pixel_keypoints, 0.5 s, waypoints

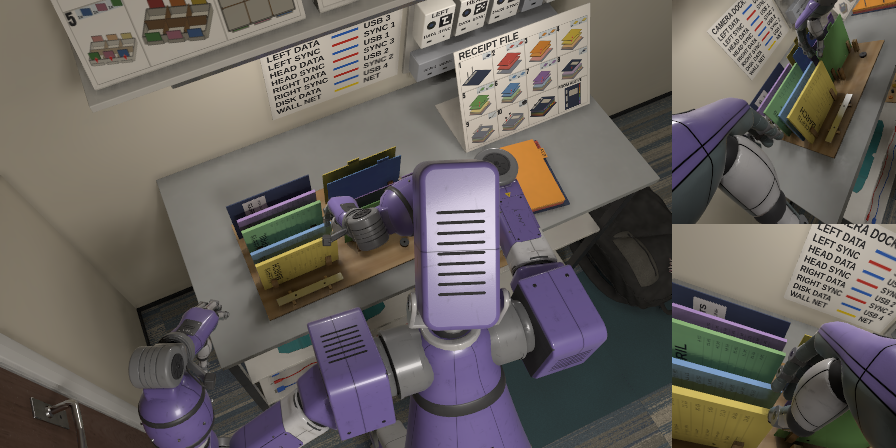R -9 10 1393, -19 46 87, -22 -88 42, 14, tips 15 33 124, 23 62 125, 6 62 126, -10 40 66. L -243 232 1165, 4 46 89, -23 87 -44, 96, tips 15 12 123, 21 -106 124, 4 -106 125, -13 -107 122. Base. Camera 1432, -4 -46 -89

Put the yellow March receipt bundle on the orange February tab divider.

R470497498462536500458522496t500500500m500500499r500500500 L363645500368716500386632500 B500500500
